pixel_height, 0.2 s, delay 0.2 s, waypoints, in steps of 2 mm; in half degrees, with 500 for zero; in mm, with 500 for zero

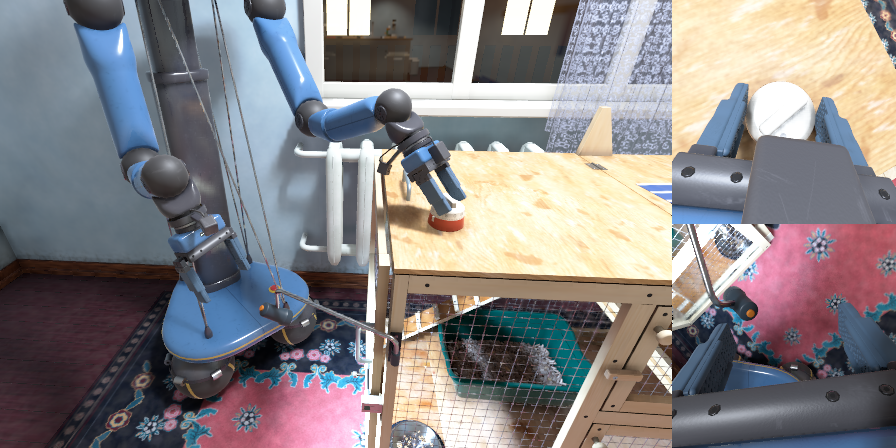R -223 445 579, 34 94 -10, -56 12 -82, 94. L 231 321 672, 52 75 -42, -63 0 -78, 64. Camera 1222, 0 48 87, 100 0 0

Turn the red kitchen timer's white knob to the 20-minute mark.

R224280387500500500500 L448209441502453503489
